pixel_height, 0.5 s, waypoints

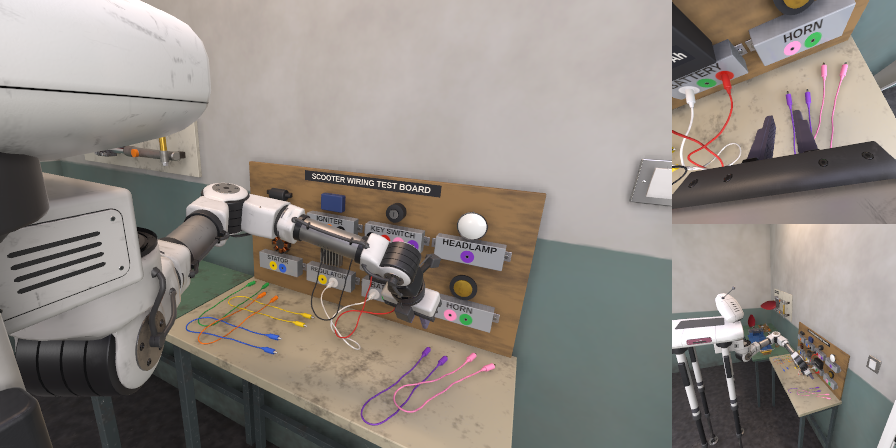R 200 434 678, 34 82 46, 80 1 -60, 26. Base. Camera 563, 1 30 95, 100 -3 0

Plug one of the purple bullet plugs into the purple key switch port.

R424342045500503499500 B500500500
